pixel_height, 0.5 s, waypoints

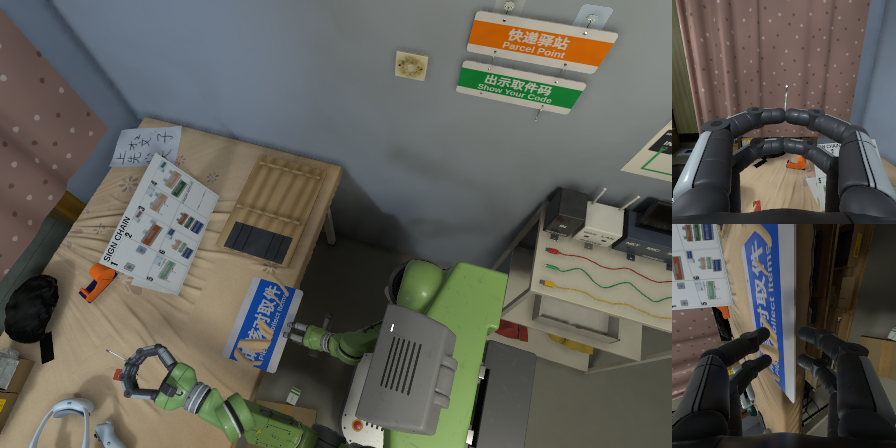R -241 1384 255, -79 54 28, 51 84 -18, 30, tips 18 -23 147, 18 23 147, -18 23 146, -18 -23 146. L -500 878 106, -89 -19 42, 43 0 90, 0, tips 18 7 130, 18 -6 131, -18 -6 129, -18 6 130. Base. Camera 1416, -6 90 43, 100 7 0

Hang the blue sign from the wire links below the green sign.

R298335001521499561499t500500500i500499500m500500500r500501500 L128361537500500500501t500495497i500507496m500506497r500494497 B500500500
